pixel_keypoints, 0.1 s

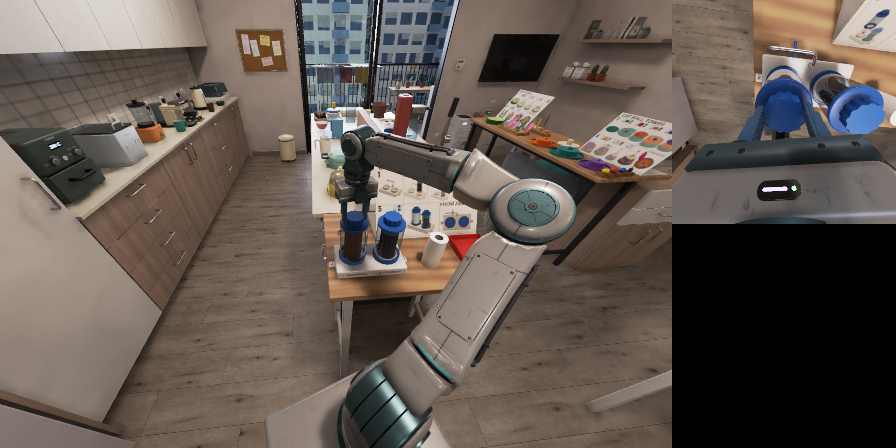R 56 -22 679, 1 77 64, 96 -19 21, 54. Base. Camera 622, 0 -78 -63

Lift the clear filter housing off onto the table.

R520434497508490496527483496 B500500500
